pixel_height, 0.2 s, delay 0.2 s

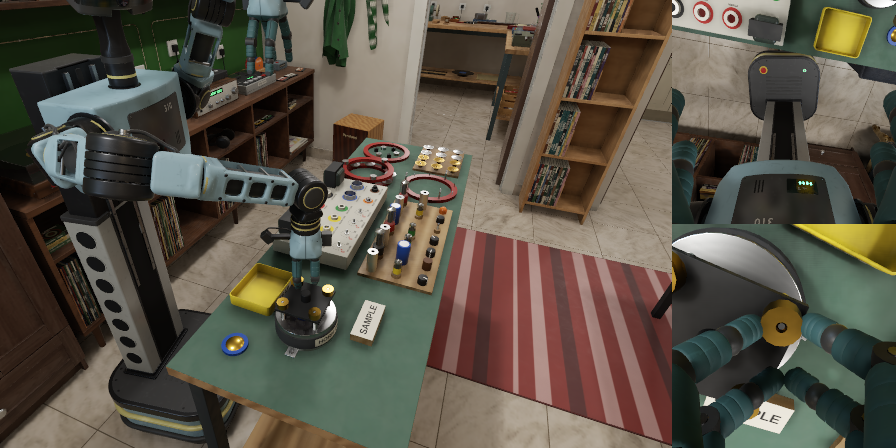R -49 577 643, 0 100 0, -6 0 100, 19, tips 18 -19 131, 19 17 131, -19 8 128, -19 -8 128. L -129 170 852, 0 100 0, -19 0 -98, 112, tips 19 66 131, 19 -66 131, -19 -66 131, -19 66 131. Base. Camera 680, 2 56 83, 100 -3 0

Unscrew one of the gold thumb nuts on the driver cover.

R301272105500382500485t500509497i499486494m500496499r500504498 L270060510500500500500 B500500500
